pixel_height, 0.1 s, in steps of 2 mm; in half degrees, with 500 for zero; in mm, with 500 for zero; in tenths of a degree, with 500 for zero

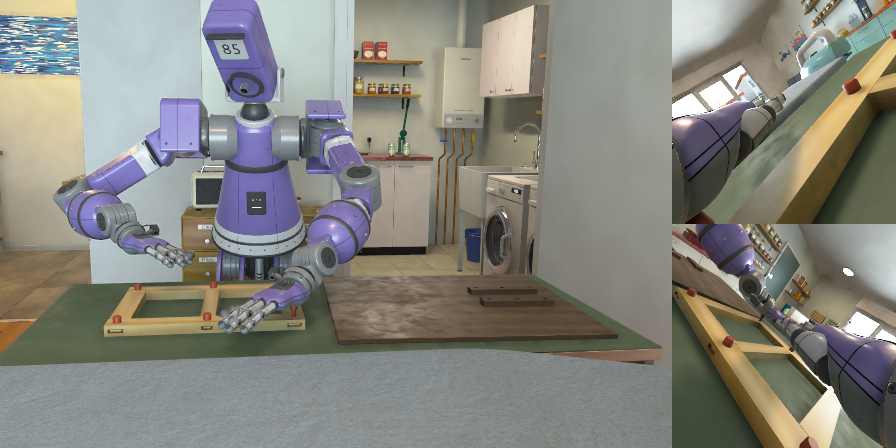R -347 352 1258, 34 88 -34, 61 -48 -63, 30, tips 55 104 74, 27 143 97, 4 153 102, -17 145 98. L -134 397 1022, -21 88 -43, 40 48 78, 29, tips 54 -105 74, 27 -143 97, 4 -154 102, -17 -145 98. Base. Camera 1243, 0 17 99, 100 -1 0

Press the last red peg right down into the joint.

R166286445500500500501m500499501r500500500 L254359414498500502501t501501500i500500500r500501500 B500500500
